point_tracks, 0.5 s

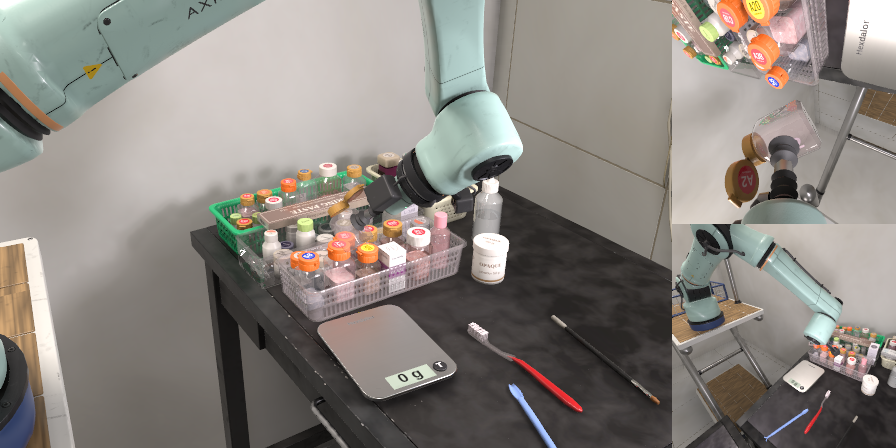R 27 -2 884, -67 47 57, 34 88 -33, 0. Camera 570, -1 -89 -46
0: (425.9, 173.8, 0.816)
1: (353.5, 214.7, 0.887)
2: (358.9, 228.3, 0.880)

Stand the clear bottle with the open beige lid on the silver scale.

0: (456.9, 257.7, 0.782)
1: (374.2, 256.7, 0.862)
2: (375.3, 272.6, 0.860)
